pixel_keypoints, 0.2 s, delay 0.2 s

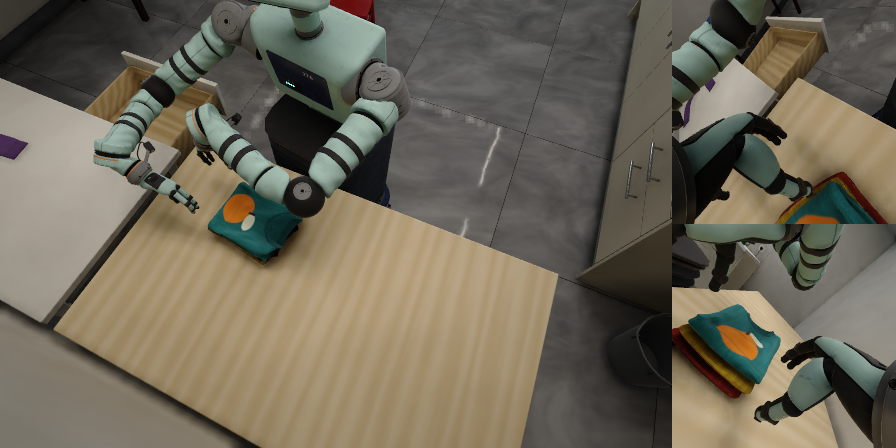R -398 -54 1003, 30 57 77, 81 27 -52, 65, tips 13 0 105, 18 78 105, 3 78 105. L -324 -170 1059, 27 55 79, 83 29 -48, 64, tips 12 -1 104, 18 -78 105, 3 -78 105. Base. Camera 995, -2 -45 -89

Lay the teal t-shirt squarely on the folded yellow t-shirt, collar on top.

R311417454329455464353471466t500495500i500505500m500505500 L361343467395399478370384475t500506500i500494500m500494500 B500500500
